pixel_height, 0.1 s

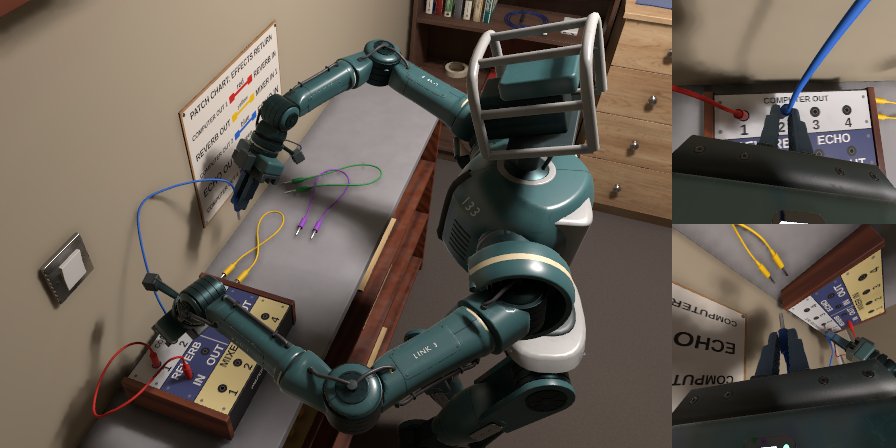R -211 857 970, -45 82 -36, 62 0 -78, 13. L -323 956 716, -47 82 33, 59 1 81, 13. Base. Camera 1078, 0 69 72, 100 1 0

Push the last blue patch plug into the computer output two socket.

R239200221500500500488 L172328116500500500487 B500500500
